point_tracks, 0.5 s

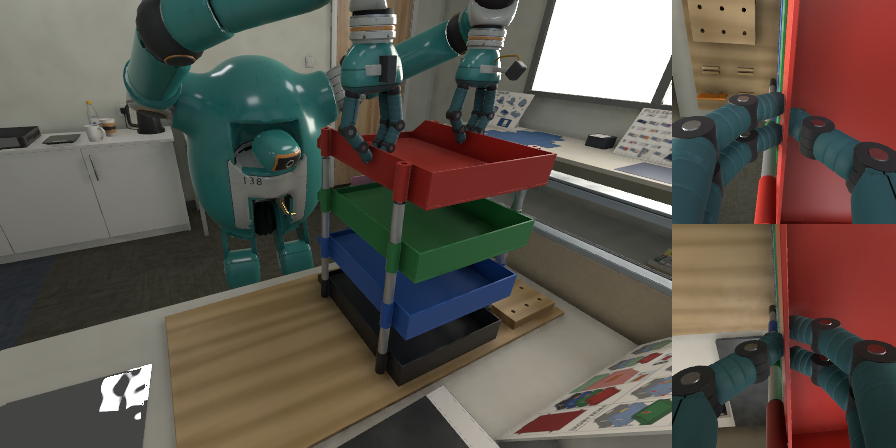R 52 -109 500, 3 87 49, 88 -26 40, 0, tips 0 -7 145, 12 7 147, -12 7 146. L 249 -173 636, -5 90 44, -88 16 -44, 0, tips 0 8 145, 12 -6 146, -12 -6 146. Base. Camera 516, 2 -89 -46
0: (370.9, 64.0, 0.441)
1: (363.8, 152.4, 0.496)
2: (374.8, 150.2, 0.504)
3: (0.000, -0.007, 0.145)
4: (0.012, 0.007, 0.147)
5: (-0.012, 0.007, 0.146)
10: (478.8, 65.3, 0.583)
11: (459.8, 134.1, 0.632)
12: (467.1, 133.6, 0.641)
13: (0.000, 0.008, 0.145)
14: (0.012, -0.006, 0.146)
15: (-0.012, -0.006, 0.146)
base: (0.000, 0.000, 0.000)

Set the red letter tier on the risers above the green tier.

0: (370.1, 67.7, 0.442)
1: (363.1, 155.6, 0.497)
2: (374.1, 153.3, 0.504)
3: (0.000, -0.004, 0.144)
4: (0.012, 0.005, 0.146)
5: (-0.012, 0.005, 0.145)
10: (478.5, 67.1, 0.585)
11: (459.5, 135.6, 0.633)
12: (466.8, 135.1, 0.642)
13: (0.000, 0.005, 0.144)
14: (0.012, -0.004, 0.145)
15: (-0.012, -0.004, 0.145)
